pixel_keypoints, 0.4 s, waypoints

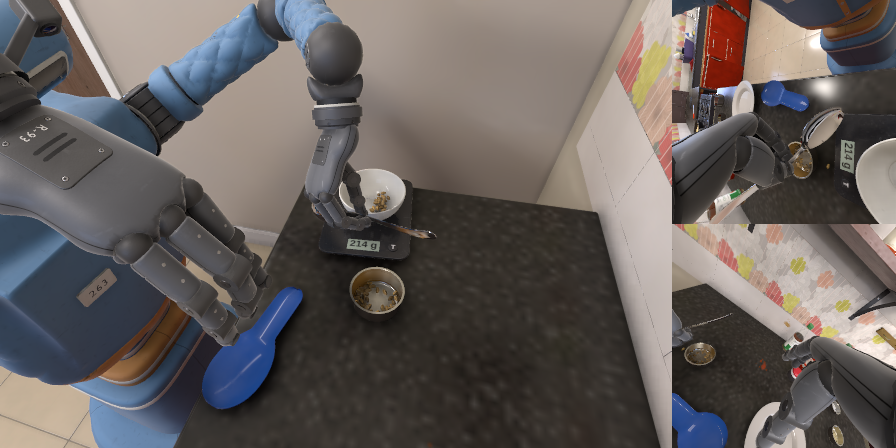R -118 34 280, 6 68 74, 94 21 -27, 96, tips 17 -13 122, 29 106 124, 6 107 125, -18 107 121. L 31 -16 552, 57 63 53, 64 -74 19, 0, tips 17 -40 123, 24 -53 124, 6 -53 124, -13 -53 120. Camera 549, -6 -67 -74

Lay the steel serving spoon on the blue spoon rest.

R262367499288538500412594499 L456457427507500490501523486t504473487i498518491m500507497r500503499
